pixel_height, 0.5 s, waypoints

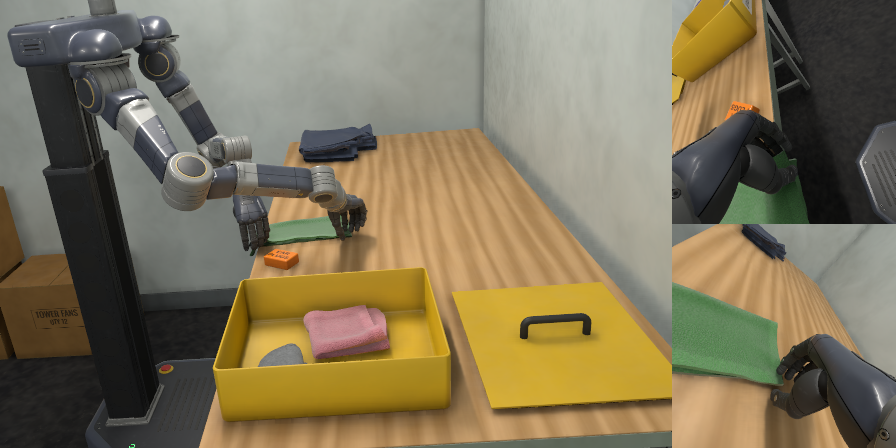R -27 615 1463, 7 98 19, 35 -21 91, 21, tips 15 29 124, 21 65 125, 4 65 125, -13 65 122, -27 68 109. L -277 621 1450, -5 99 16, -29 -17 94, 21, tips 15 -29 124, 21 -64 125, 4 -65 125, -12 -65 121, -27 -67 109. Base. Camera 639, -3 38 93, 100 8 0

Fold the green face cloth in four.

R343232025488500504513t500494500i500506500m500507500r500507500l500506500 L246244017496500499513t500507500i500493500m500493500r500494500l500494500 B500500500
